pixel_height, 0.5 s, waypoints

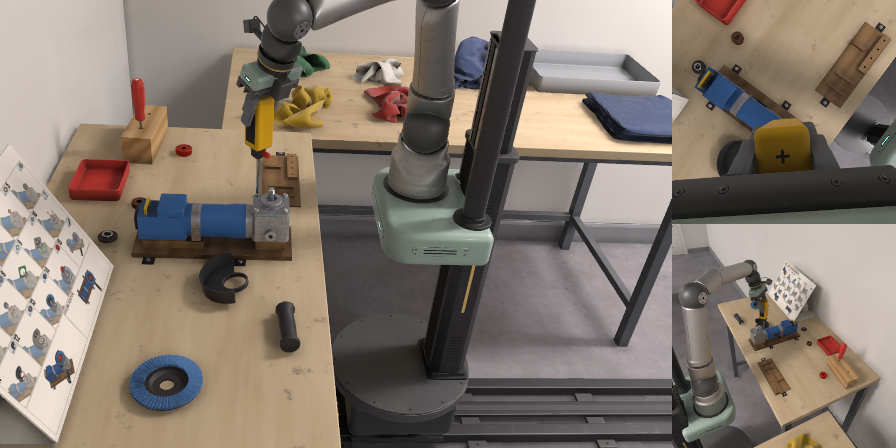R -105 567 1212, -25 94 24, 70 0 71, 42. Camera 847, 5 55 83, 100 -8 0

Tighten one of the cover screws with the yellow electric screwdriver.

R256119271500500500460
